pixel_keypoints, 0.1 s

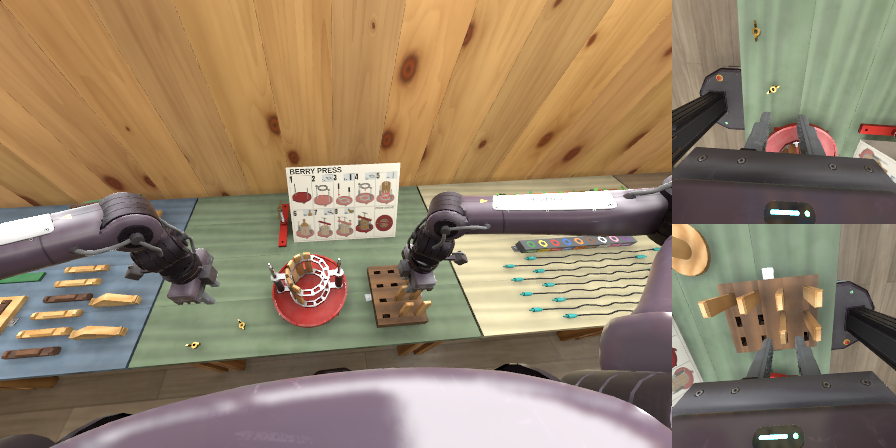R 205 168 639, 0 62 78, 7 78 -62, 29. L -316 173 569, 0 61 79, -7 -79 61, 34. Base. Camera 775, 0 -62 -79

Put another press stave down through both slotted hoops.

R582559514567576511572601512 L351568499378585499373616499 B500500500
